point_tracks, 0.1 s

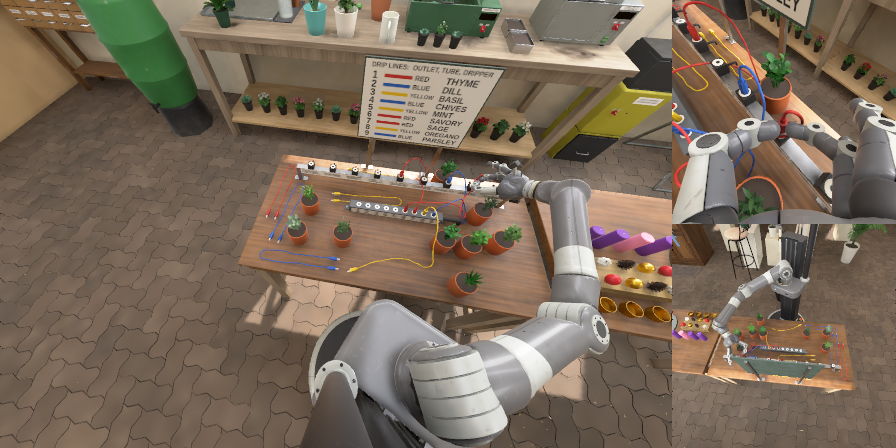R 580 -174 917, -45 -31 84, 81 -53 24, 6, tips 0 -17 159, 30 94 177, 0 12 161, -30 94 177. Base. Head 35 61. Camera 857, 0 -49 -87
0: (508.9, 185.2, 0.817)
1: (474.6, 181.9, 0.914)
2: (478.8, 178.9, 0.920)
3: (0.000, -0.017, 0.159)
4: (0.030, 0.094, 0.177)
5: (0.000, 0.012, 0.161)
6: (-0.030, 0.094, 0.177)
base: (0.000, 0.000, 0.000)
head: (0.612, 1.061)

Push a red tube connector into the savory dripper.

0: (508.8, 185.5, 0.818)
1: (475.0, 181.8, 0.917)
2: (478.2, 179.5, 0.921)
3: (0.000, -0.006, 0.153)
4: (0.030, 0.095, 0.176)
5: (0.000, -0.006, 0.151)
